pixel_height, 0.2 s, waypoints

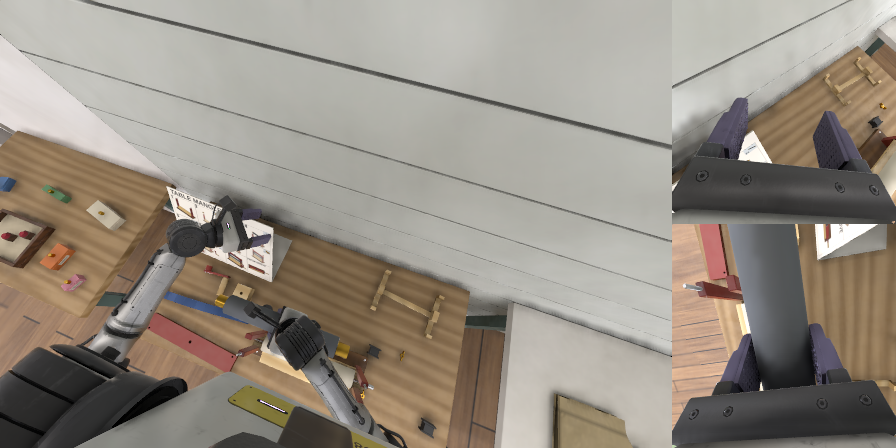R -143 672 -18, -42 89 15, 34 0 94, 50. L -206 610 230, 78 52 35, 42 0 -91, 70. Base. Camera 1002, 0 93 36, 100 0 0

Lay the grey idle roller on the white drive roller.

R289353327500500500490 L259226392 B500500500
